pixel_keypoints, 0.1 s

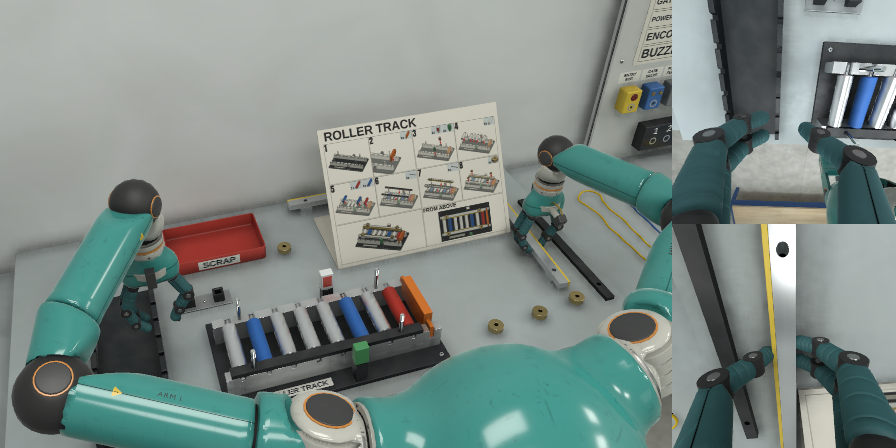R 441 41 1526, -1 79 62, -96 16 -22, 19, tips 0 -18 144, 12 18 146, -12 18 146. L -293 154 1142, 0 78 62, 95 -19 25, 31, tips 0 25 145, 12 -24 147, -12 -24 147. Base. Camera 1003, 0 -78 -62

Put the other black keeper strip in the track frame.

R706460499700524498691526500t500524488i500480492m500480492 L313556500341630500307641499t500500500i500500500m500500500 B500500500
